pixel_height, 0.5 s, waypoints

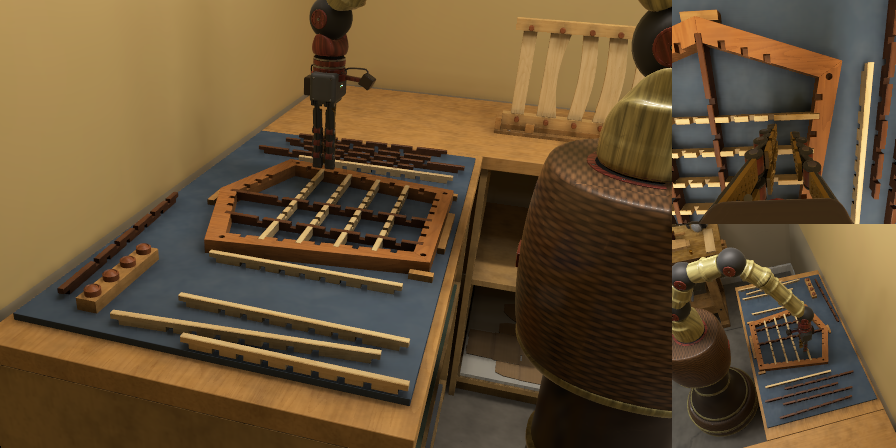R -1 448 1284, 0 100 -1, 28 1 96, 19. Base. Camera 537, 2 42 91, 100 -4 0

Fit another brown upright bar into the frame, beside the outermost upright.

R342137075501499500500 B500500500
